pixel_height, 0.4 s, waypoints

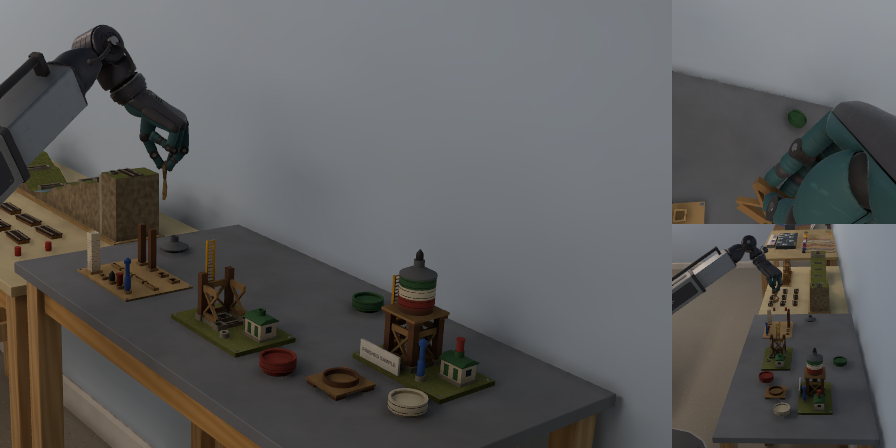R -279 426 1782, -2 99 11, 100 1 10, 1, tips 15 39 122, 23 55 121, 6 54 123, -8 28 65, -17 31 57. Base. Camera 678, 1 28 96, 100 -5 0

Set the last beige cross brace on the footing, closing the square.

R200177245500557500499t501509497i500498499m499496498r500500499l500500501 B500500500
